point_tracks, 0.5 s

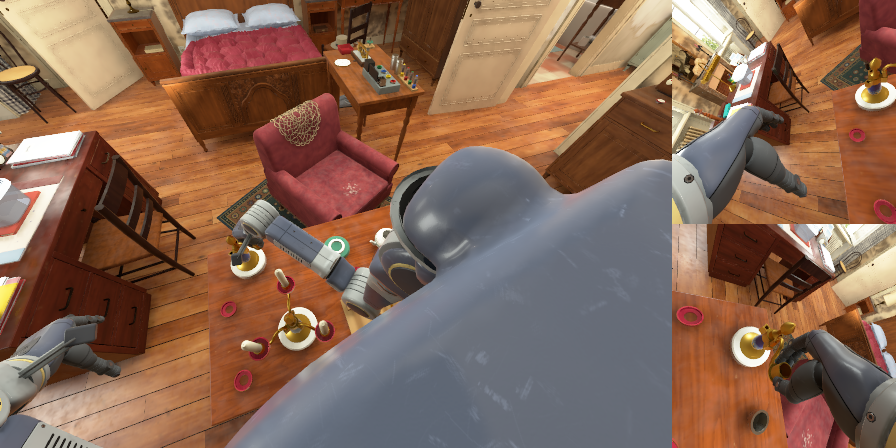R -259 63 730, 13 45 88, -92 -27 27, 18, tips 15 32 123, 24 64 125, 6 65 125, -10 43 56, -22 42 51. L -444 231 427, 0 54 84, 71 60 -38, 96, tips 15 12 123, 21 -106 124, 4 -106 125, -13 -107 122, -28 -104 102. Base. Head -45 57. Camera 871, 0 -54 -84
0: (236.3, 226.2, 0.623)
1: (260.4, 243.9, 0.724)
2: (250.8, 240.5, 0.735)
3: (0.015, 0.032, 0.123)
4: (0.024, 0.064, 0.125)
5: (0.006, 0.065, 0.125)
6: (-0.010, 0.043, 0.056)
7: (-0.022, 0.042, 0.051)
10: (30.0, 337.3, 0.326)
11: (112.1, 369.9, 0.405)
12: (93.2, 321.0, 0.449)
13: (0.015, 0.012, 0.123)
14: (0.021, -0.106, 0.124)
15: (0.004, -0.106, 0.125)
16: (-0.013, -0.107, 0.122)
17: (-0.028, -0.104, 0.102)
base: (0.000, 0.000, 0.000)
head: (-0.785, 1.001)

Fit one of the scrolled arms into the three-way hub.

0: (246.3, 223.5, 0.641)
1: (262.2, 243.5, 0.741)
2: (256.2, 241.3, 0.745)
3: (0.018, 0.057, 0.113)
4: (0.021, 0.050, 0.120)
5: (0.006, 0.051, 0.119)
6: (-0.011, 0.043, 0.056)
7: (-0.021, 0.041, 0.051)
10: (29.8, 337.4, 0.326)
11: (112.0, 370.1, 0.405)
12: (93.1, 321.1, 0.449)
